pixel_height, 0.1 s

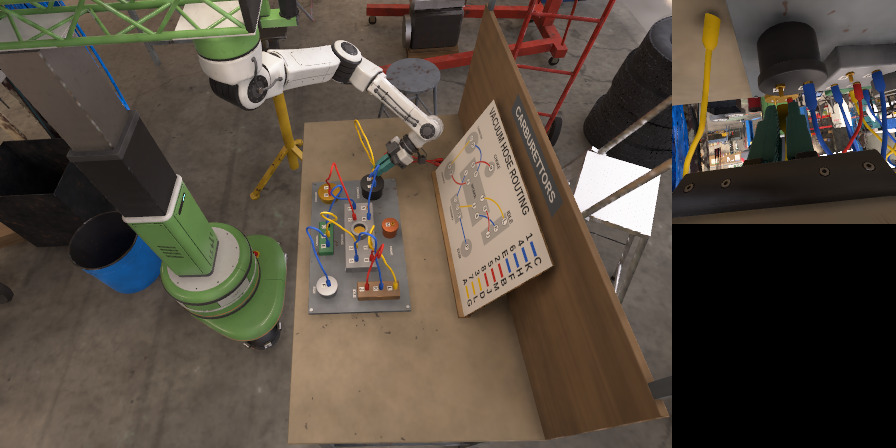R 75 1016 882, -76 61 -21, 26 0 -96, 12. Base. Camera 1125, -5 84 55, 100 7 0

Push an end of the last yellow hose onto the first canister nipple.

R376169109500500500488
